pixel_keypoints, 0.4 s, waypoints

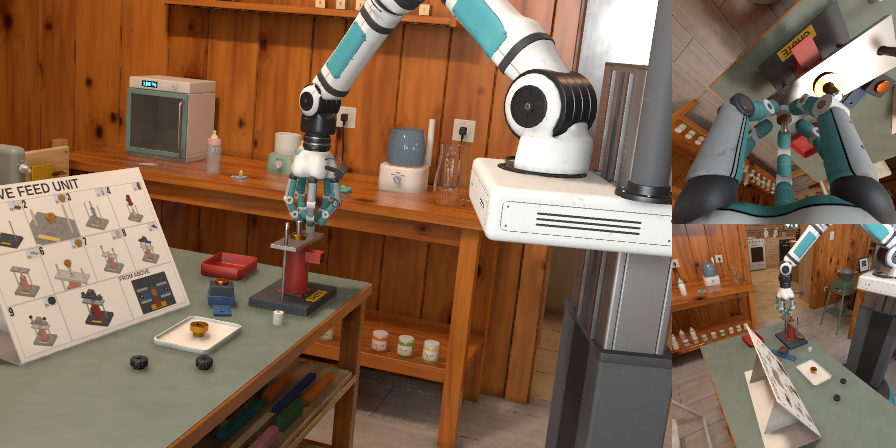R -53 -14 1855, -8 97 21, -94 -15 32, 31, tips 0 -23 147, 22 -7 146, 14 19 147, -14 19 147, -22 -7 147. Camera 565, 8 -97 -22

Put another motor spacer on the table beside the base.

R479415501486499501462493502t500501500i500500500m500500499r500500500l500500499
